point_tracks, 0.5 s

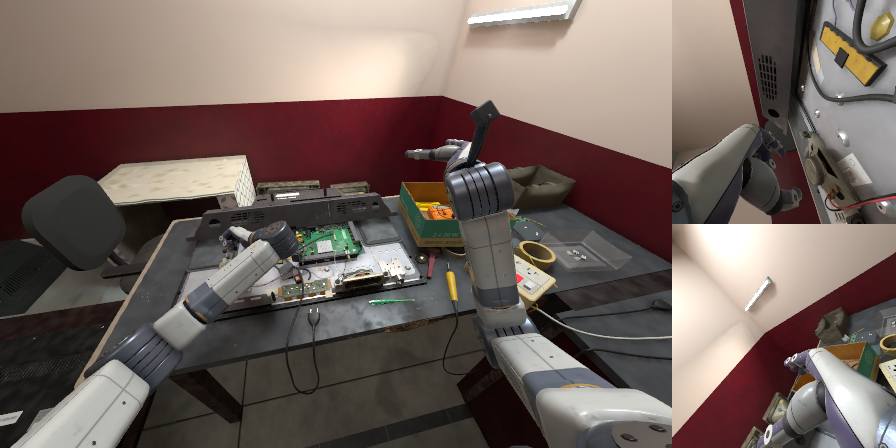R 216 -169 508, -42 -42 81, 90 -28 32, 96, tips 15 -12 123, 21 106 124, 4 106 125, -13 107 122, -28 104 102. L -315 97 646, -78 61 15, 37 64 -68, 32, tips 15 -14 124, 15 -79 125, 6 -43 75, -10 -40 66, -22 -40 59. Base. Camera 582, 0 -78 -63
0: (479.9, 158.2, 0.411)
1: (409.8, 153.2, 0.489)
2: (449.2, 144.2, 0.527)
3: (0.015, -0.012, 0.123)
4: (0.021, 0.106, 0.124)
5: (0.004, 0.106, 0.125)
6: (-0.013, 0.107, 0.122)
7: (-0.028, 0.104, 0.102)
10: (256.0, 231.8, 0.628)
11: (226.1, 263.7, 0.628)
12: (225.5, 250.3, 0.663)
13: (0.015, -0.014, 0.124)
14: (0.015, -0.079, 0.125)
15: (0.006, -0.043, 0.075)
16: (-0.010, -0.040, 0.066)
17: (-0.022, -0.040, 0.059)
base: (0.000, 0.000, 0.000)

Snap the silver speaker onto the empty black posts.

0: (479.8, 158.2, 0.411)
1: (409.7, 153.2, 0.490)
2: (449.1, 144.2, 0.527)
10: (256.5, 244.6, 0.656)
11: (226.6, 275.2, 0.651)
12: (225.9, 261.9, 0.687)
14: (0.015, -0.080, 0.125)
15: (0.006, -0.043, 0.074)
16: (-0.010, -0.040, 0.067)
17: (-0.021, -0.040, 0.059)
